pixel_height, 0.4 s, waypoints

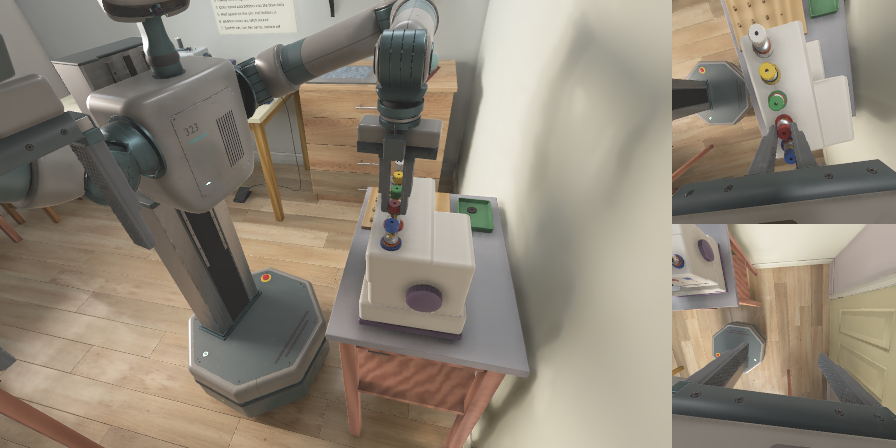R -249 222 187, 0 100 0, -44 0 -90, 128. L 85 393 495, 0 100 0, 95 0 -32, 24. Base. Camera 693, -5 66 75, 100 7 0

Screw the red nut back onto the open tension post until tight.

R077285472 L393204300500609500496 B500500500
